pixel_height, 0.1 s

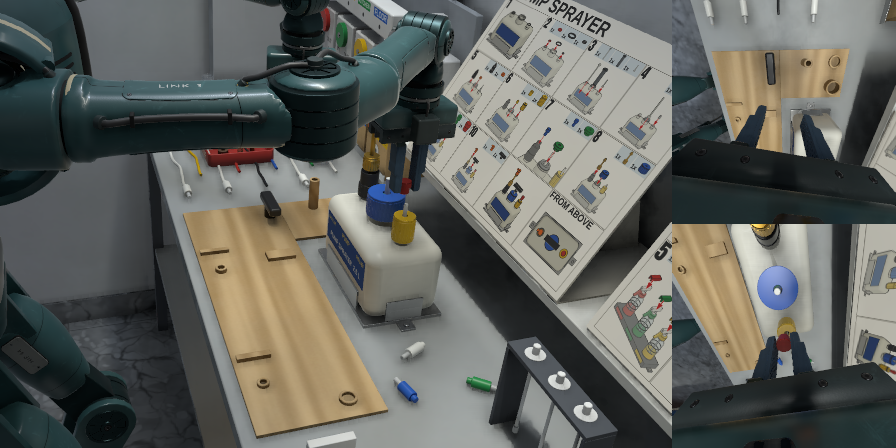R 132 480 950, 0 100 -1, 93 1 36, 19. L -28 485 1161, 0 100 1, 100 0 9, 49. Base. Camera 689, 4 50 86, 100 -7 0

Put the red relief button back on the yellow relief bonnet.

R404183206500500500492 L283143152500482500500
